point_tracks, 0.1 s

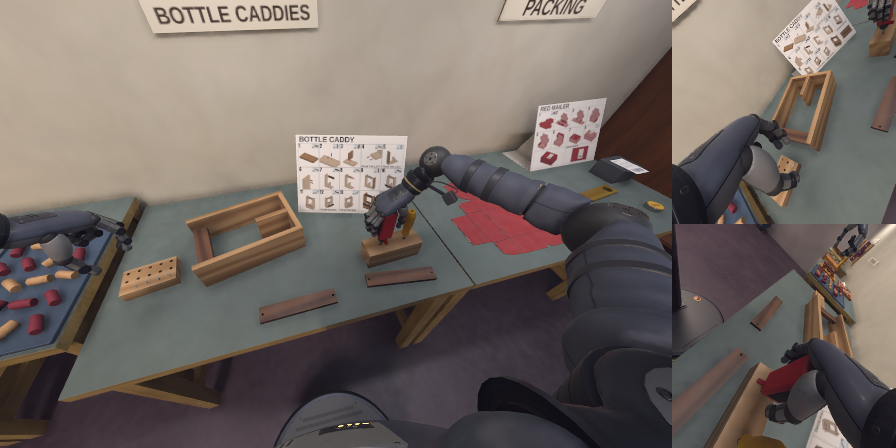R 149 12 664, 1 66 75, -95 24 -19, 69, tips 15 5 124, 21 88 126, 4 89 126, -13 89 121, -27 90 109. L -441 62 434, 4 68 73, -27 71 -65, 42, tips 15 -18 125, 24 -75 125, 6 -76 125, -10 -40 66, -22 -40 59. Base. Head -12 47. Camera 653, 0 -68 -73
0: (392.7, 196.8, 0.573)
1: (398.7, 223.5, 0.672)
2: (371.5, 230.7, 0.655)
3: (0.015, 0.005, 0.124)
4: (0.021, 0.088, 0.126)
5: (0.004, 0.089, 0.126)
6: (-0.013, 0.089, 0.121)
7: (-0.027, 0.090, 0.109)
10: (46.5, 210.7, 0.346)
11: (91.7, 268.8, 0.414)
12: (121.6, 242.8, 0.454)
13: (0.015, -0.018, 0.125)
14: (0.024, -0.075, 0.125)
15: (0.006, -0.076, 0.125)
16: (-0.010, -0.040, 0.066)
17: (-0.022, -0.040, 0.059)
base: (0.000, 0.000, 0.000)
head: (-0.208, 0.820)

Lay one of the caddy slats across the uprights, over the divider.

0: (392.3, 197.4, 0.575)
1: (398.4, 223.9, 0.674)
2: (371.2, 231.1, 0.657)
4: (0.021, 0.089, 0.126)
6: (-0.013, 0.089, 0.122)
7: (-0.027, 0.091, 0.109)
10: (46.3, 210.8, 0.346)
11: (91.4, 269.0, 0.414)
12: (121.6, 242.8, 0.454)
13: (0.015, -0.017, 0.124)
14: (0.025, -0.076, 0.125)
15: (0.007, -0.075, 0.125)
16: (-0.010, -0.040, 0.067)
17: (-0.021, -0.039, 0.059)
